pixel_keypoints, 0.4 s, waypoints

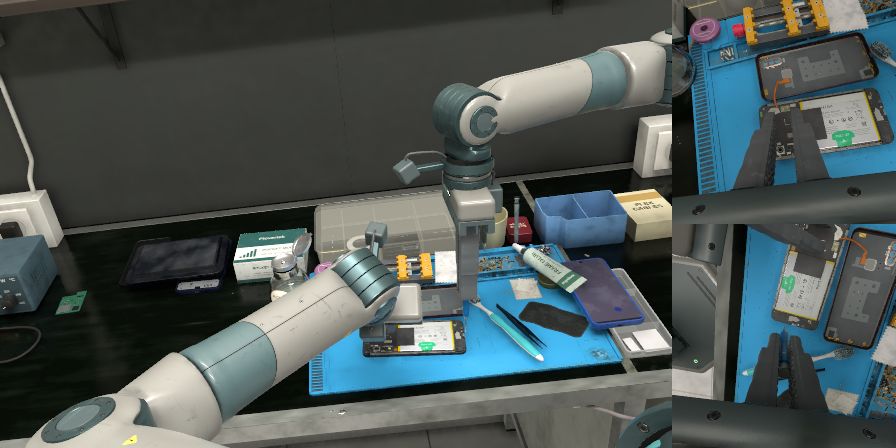R 190 92 944, 9 90 43, -2 -43 90, 10. L 70 151 991, 16 31 94, 99 -5 -15, 16. Camera 690, -12 -85 -51

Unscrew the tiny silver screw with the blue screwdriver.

R663470544649593508651589499 L564670462604660455581654467
